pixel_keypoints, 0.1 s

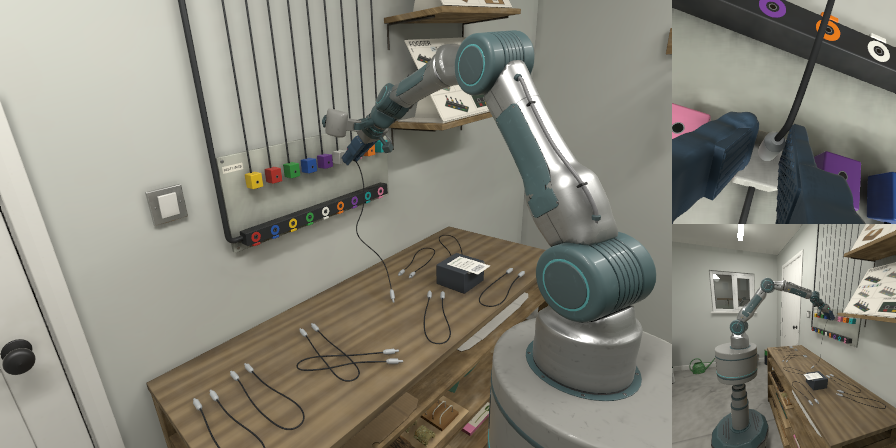R 37 -203 1286, -47 51 72, -68 31 -66, 19. Base. Camera 716, -9 -93 -35

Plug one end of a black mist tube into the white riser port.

R532368499516404500508408501 B500500500
